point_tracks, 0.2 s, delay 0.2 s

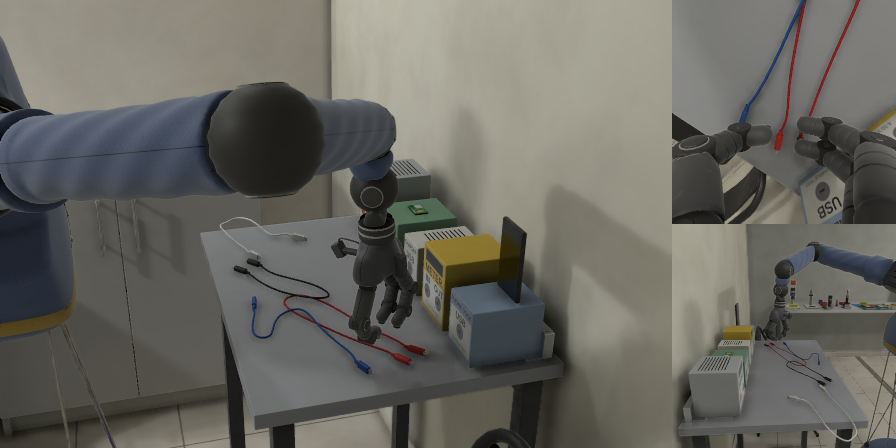R 80 180 1384, 7 90 43, 55 -40 73, 26, tips 0 -25 159, 15 24 160, -15 24 160. Camera 778, 0 -91 -41
0: (378.1, 267.2, 1.332)
1: (374.7, 335.5, 1.367)
2: (388.5, 322.1, 1.401)
3: (0.000, -0.025, 0.159)
4: (0.015, 0.024, 0.160)
5: (-0.015, 0.024, 0.160)

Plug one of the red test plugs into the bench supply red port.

0: (395.6, 276.8, 1.328)
1: (384.7, 344.9, 1.362)
2: (402.5, 334.4, 1.392)
3: (0.000, -0.025, 0.158)
5: (-0.015, 0.025, 0.160)
